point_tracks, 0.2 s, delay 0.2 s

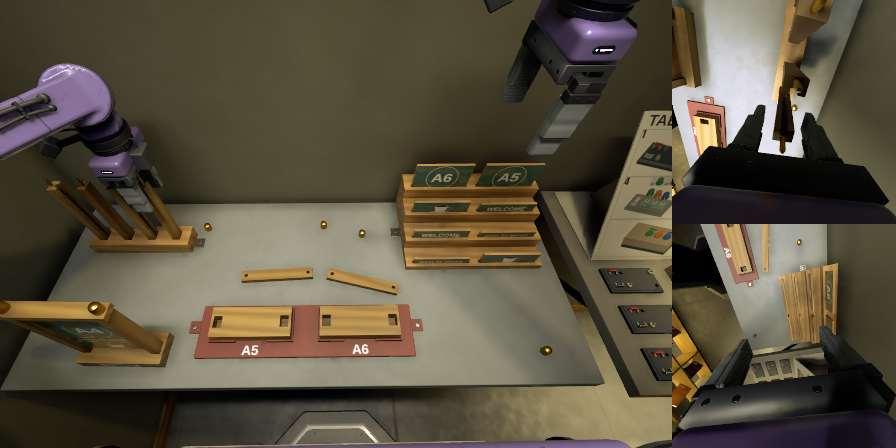R 240 -133 410, 0 58 82, -1 -82 58, 94. L -360 -57 630, 0 59 81, -2 -81 59, 51. Head -1 54. Camera 656, 0 -58 -81
0: (587.1, 9.9, 0.312)
1: (544.4, 147.5, 0.377)
2: (512.2, 89.8, 0.443)
10: (113.2, 144.3, 0.533)
11: (152.9, 179.4, 0.651)
12: (141.1, 207.6, 0.609)
head: (-0.016, 0.951)

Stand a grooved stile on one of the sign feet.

0: (587.4, 9.9, 0.312)
1: (544.5, 147.5, 0.377)
2: (512.5, 89.8, 0.443)
10: (113.2, 144.3, 0.533)
11: (148.9, 189.1, 0.636)
12: (145.6, 197.1, 0.625)
